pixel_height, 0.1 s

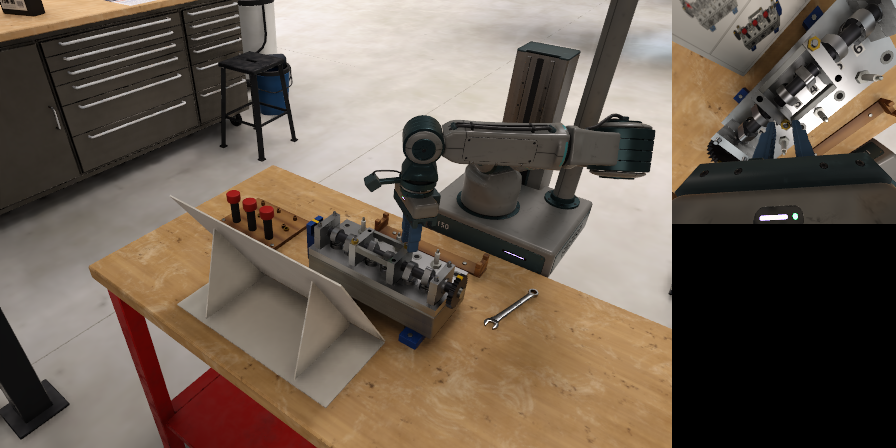R 148 611 797, -1 100 0, -23 0 97, 23. Base. Camera 783, 0 58 81, 100 0 0

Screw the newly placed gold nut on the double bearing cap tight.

R408240172500501500500 B500500500
